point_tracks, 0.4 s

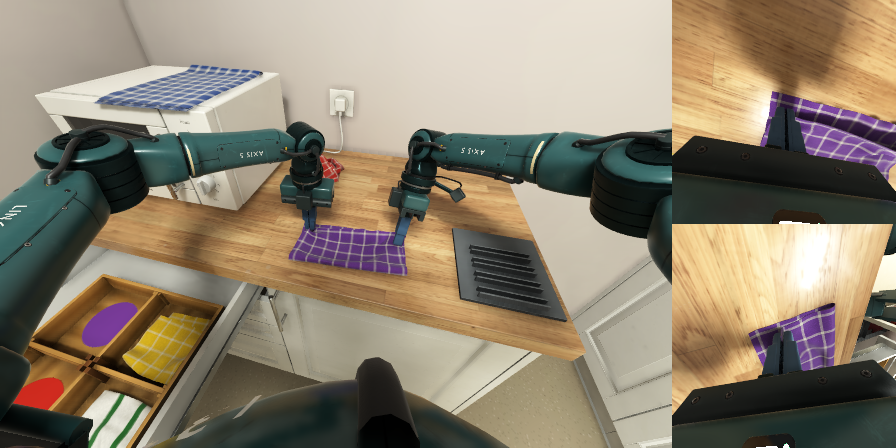R 144 34 576, -18 89 42, -13 41 -90, 2. L -63 -1 613, -2 74 67, 99 11 -9, 2. Base. Head 8 42. Camera 584, 0 -74 -67
0: (413.5, 188.5, 0.525)
1: (396.8, 235.5, 0.586)
2: (397.7, 239.8, 0.566)
10: (306.4, 180.7, 0.532)
11: (313.6, 222.9, 0.612)
12: (305.0, 221.9, 0.614)
base: (0.000, 0.000, 0.000)
head: (0.141, 0.735)

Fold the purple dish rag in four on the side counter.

0: (413.5, 188.5, 0.525)
1: (396.6, 234.6, 0.590)
2: (397.9, 240.9, 0.561)
10: (306.5, 180.7, 0.532)
11: (316.5, 223.1, 0.611)
12: (301.9, 221.5, 0.615)
head: (0.144, 0.733)
